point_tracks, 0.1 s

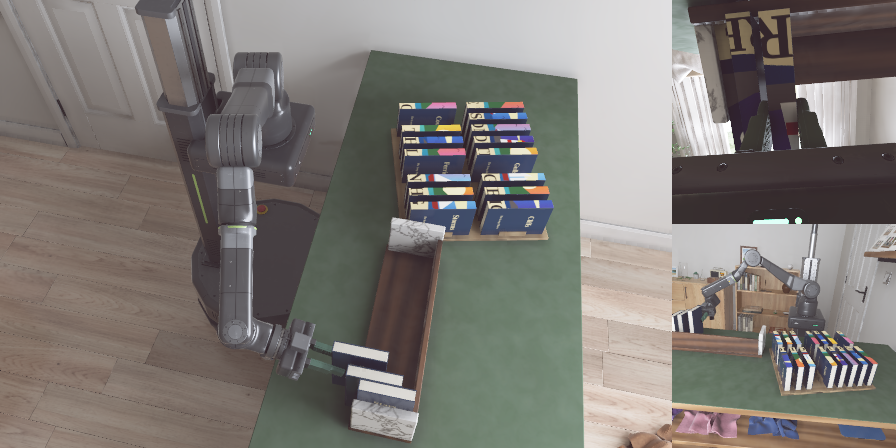R 8 287 1248, 94 33 9, 22 -78 59, 24. Base. Camera 1281, 0 -60 -80
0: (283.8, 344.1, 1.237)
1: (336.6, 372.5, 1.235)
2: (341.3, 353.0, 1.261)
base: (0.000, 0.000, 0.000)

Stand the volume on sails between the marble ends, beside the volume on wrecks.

0: (285.1, 349.2, 1.237)
1: (339.3, 372.1, 1.241)
2: (341.5, 363.1, 1.253)
